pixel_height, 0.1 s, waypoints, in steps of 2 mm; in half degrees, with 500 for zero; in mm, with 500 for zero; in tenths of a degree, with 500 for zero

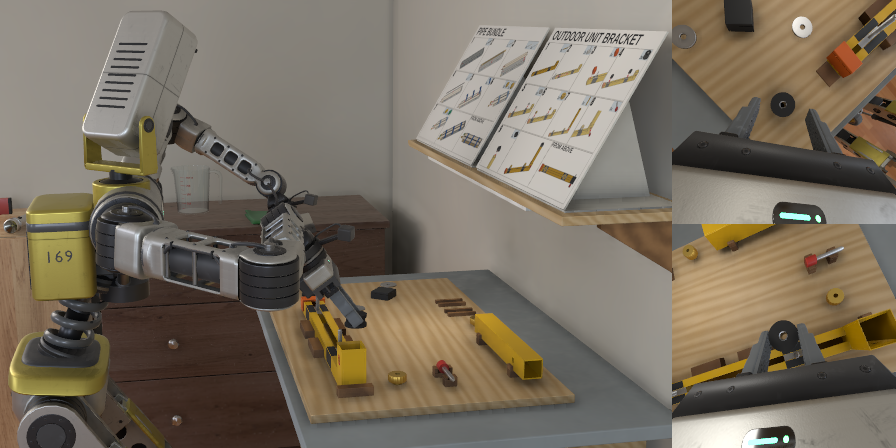R 28 526 1666, 60 80 2, 4 0 -100, 37. L -72 558 2110, 37 86 -36, -69 0 -72, 64. Base. Camera 1431, 0 21 98, 100 1 0

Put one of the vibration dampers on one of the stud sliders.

R343316452500499499490 L305268437 B500500500
